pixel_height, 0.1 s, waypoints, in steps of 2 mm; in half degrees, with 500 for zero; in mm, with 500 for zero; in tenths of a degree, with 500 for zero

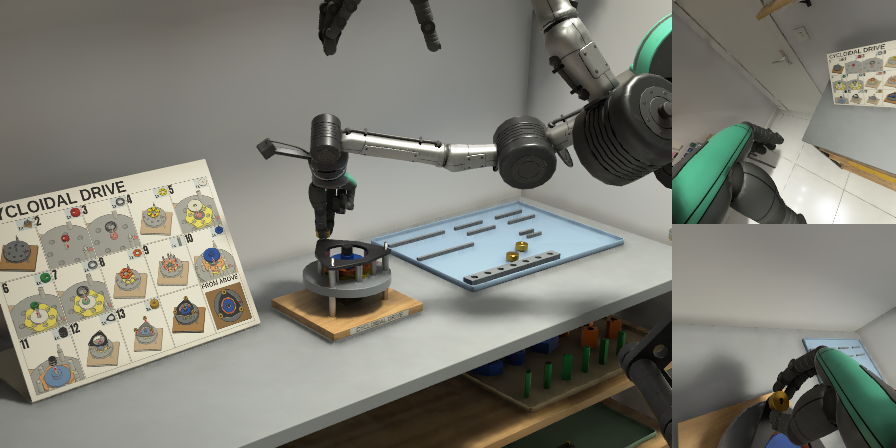R -23 638 1756, -1 100 -1, 11 1 99, 17, tips 13 29 124, 24 62 125, 6 61 125, -10 40 58, -21 40 53. L 52 207 1197, 0 100 -1, 100 0 3, 96, tips 15 12 123, 21 -106 124, 4 -106 125, -13 -107 122, -28 -104 102. Base. Camera 1572, 0 34 94, 100 0 0

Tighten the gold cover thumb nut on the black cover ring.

R322229467500506500485t503517495i498492497m500494497r500500500l500500499 L381040683501500500500 B500500501
